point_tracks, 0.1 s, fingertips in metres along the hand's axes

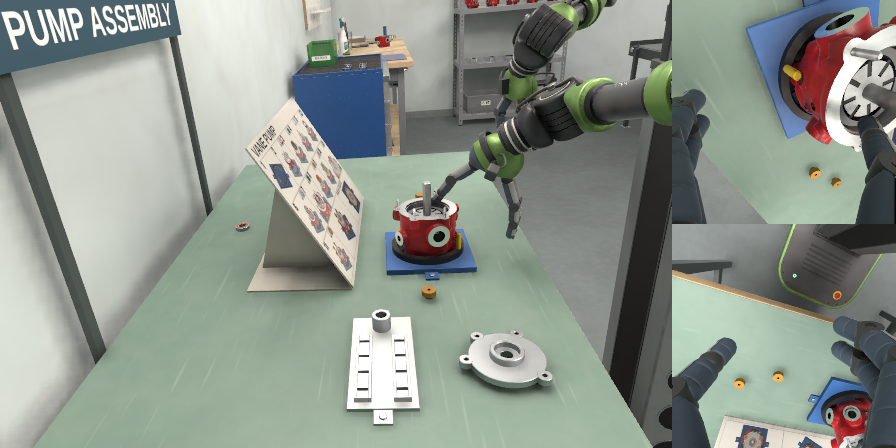R 394 -188 1099, 8 91 41, 31 37 -88, 82, tips 0 -51 145, 12 49 146, -12 49 146. L 254 -21 918, -19 83 53, -87 -39 29, 126, tips 0 74 146, 12 -73 147, -12 -73 147. Base. Camera 1319, -9 -91 -41
0: (517.8, 81.5, 1.050)
1: (500.3, 132.5, 1.144)
2: (529.3, 142.8, 1.054)
3 thumb: (0.000, -0.051, 0.145)
4 index: (0.012, 0.049, 0.146)
5 middle: (-0.012, 0.049, 0.146)
10: (497.2, 152.9, 0.854)
11: (436.2, 196.8, 0.939)
12: (512.2, 227.4, 0.897)
13 thumb: (0.000, 0.074, 0.146)
14 index: (0.012, -0.073, 0.147)
15 middle: (-0.012, -0.073, 0.147)
base: (0.000, 0.000, 0.000)

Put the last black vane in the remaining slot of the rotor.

0: (517.7, 81.6, 1.050)
1: (500.1, 132.5, 1.145)
2: (529.3, 142.8, 1.055)
3 thumb: (0.000, -0.050, 0.145)
10: (497.5, 157.7, 0.857)
11: (436.8, 200.6, 0.943)
12: (512.3, 231.8, 0.899)
13 thumb: (0.000, 0.074, 0.145)
